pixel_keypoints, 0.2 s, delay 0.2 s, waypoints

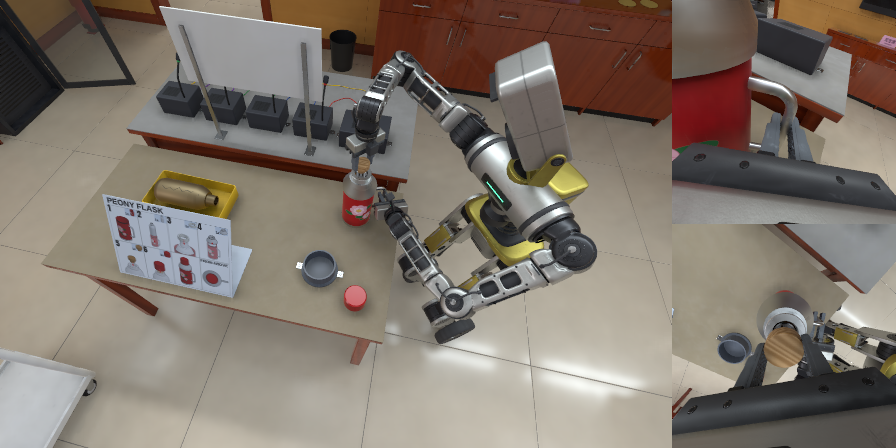R 84 -194 1046, -3 53 85, 83 -46 31, 47. L 177 -109 1229, -17 -60 78, 98 -14 11, 12. Base. Camera 1089, 2 -53 -85

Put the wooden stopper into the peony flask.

R529369504519417505532406501 L555483500549455499542456500 B500500500
